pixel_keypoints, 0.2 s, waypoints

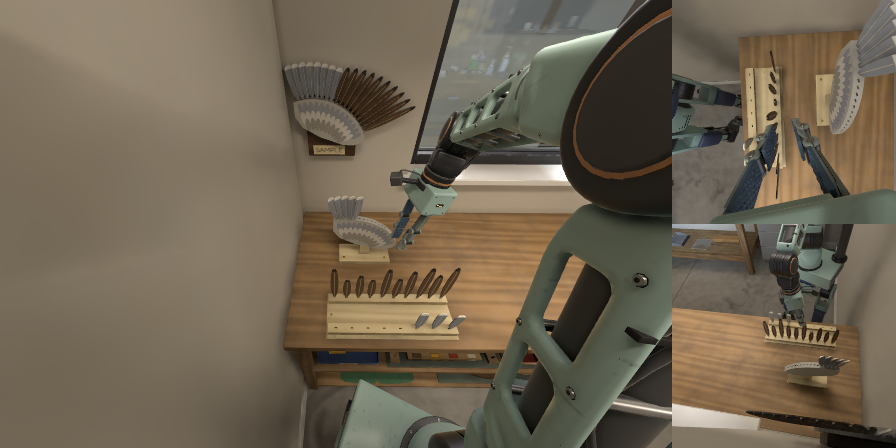R 172 36 597, -21 71 68, -21 -71 67, 30. Base. Head 24 45. Camera 737, 0 -71 -71

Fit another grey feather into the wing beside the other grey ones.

R599493461580554466572531469 B500500500
